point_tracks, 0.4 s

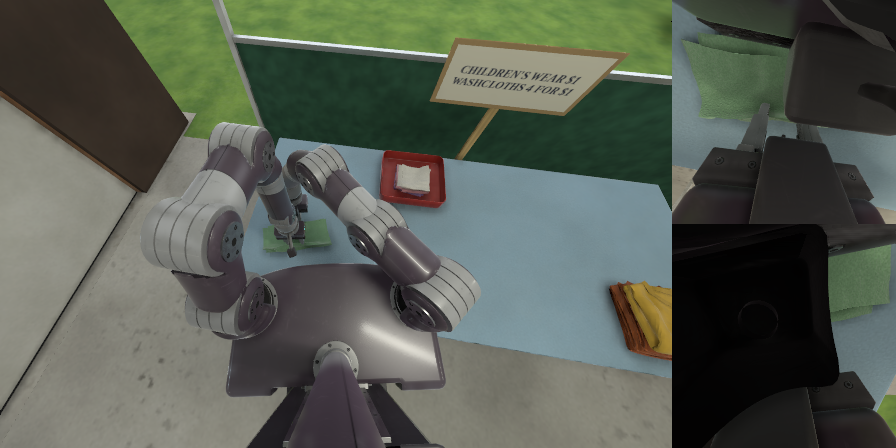R -150 -19 910, 0 55 83, -100 3 -2, 2. L -151 59 855, 0 39 92, 100 -2 1, 42. Base. Camera 841, 0 -42 -91
0: (292.1, 198.6, 0.810)
1: (299.7, 218.1, 0.911)
2: (294.2, 218.3, 0.910)
10: (288.0, 226.8, 0.744)
11: (302.5, 238.8, 0.855)
12: (285.8, 239.2, 0.855)
base: (0.000, 0.000, 0.000)

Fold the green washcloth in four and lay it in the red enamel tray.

0: (292.3, 198.3, 0.812)
1: (299.6, 218.1, 0.911)
2: (294.5, 218.2, 0.911)
10: (288.1, 226.1, 0.747)
11: (302.5, 238.0, 0.858)
12: (285.9, 238.4, 0.858)
